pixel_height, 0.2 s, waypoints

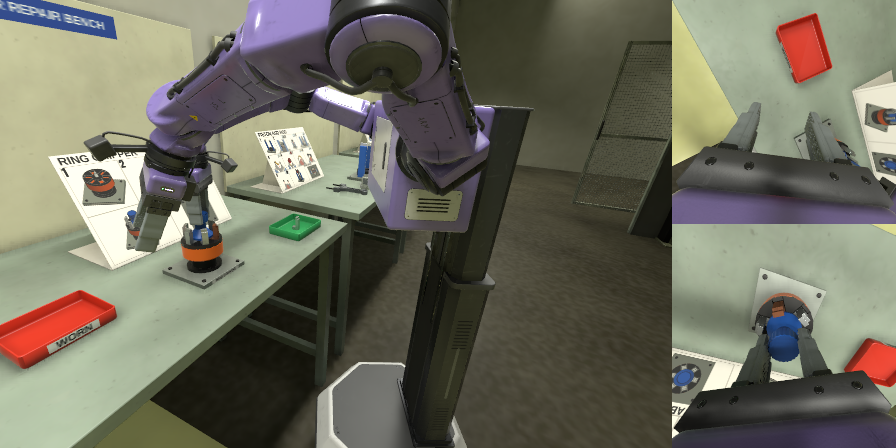R -316 285 707, 0 100 0, 5 0 -100, 37. L -306 225 476, -41 91 -2, -50 -21 84, 60. Base. Camera 432, 2 38 93, 100 -6 0

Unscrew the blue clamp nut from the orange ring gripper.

R198215147500501500510 L144232206500500499500 B500500500
